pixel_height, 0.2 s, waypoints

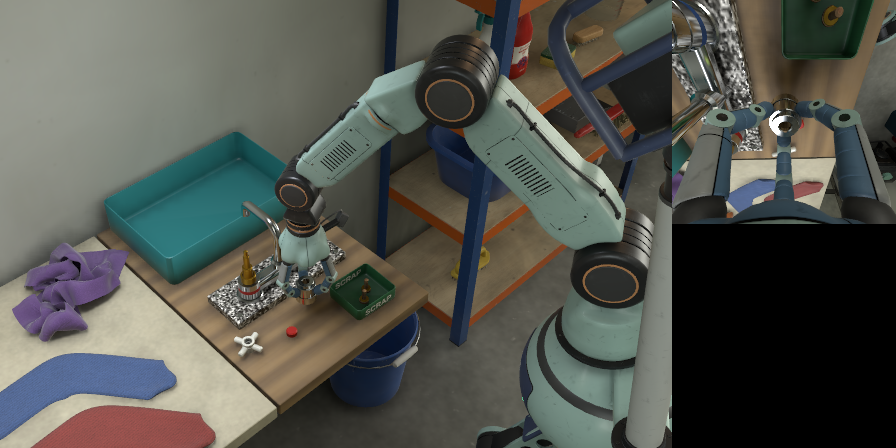R -60 1150 1079, 0 100 1, 19 1 -98, 29, tips 0 -22 146, 20 12 146, -19 11 146. Base. Camera 1226, 0 68 74, 100 0 0

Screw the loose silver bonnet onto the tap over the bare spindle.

R293264124499493500485t500520491i476486486m523487487 B500500500
